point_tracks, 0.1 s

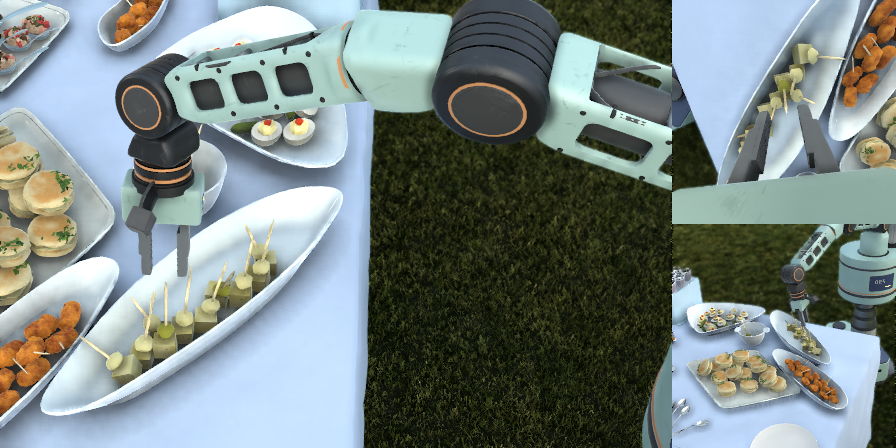R -201 60 1317, -6 86 51, -100 -6 -3, 30. Camera 1866, 2 -70 -71
0: (162.4, 184.9, 1.256)
1: (185.2, 275.2, 1.318)
2: (142.6, 272.9, 1.316)

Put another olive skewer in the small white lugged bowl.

0: (160.2, 188.8, 1.257)
1: (184.0, 279.1, 1.318)
2: (141.5, 277.4, 1.316)
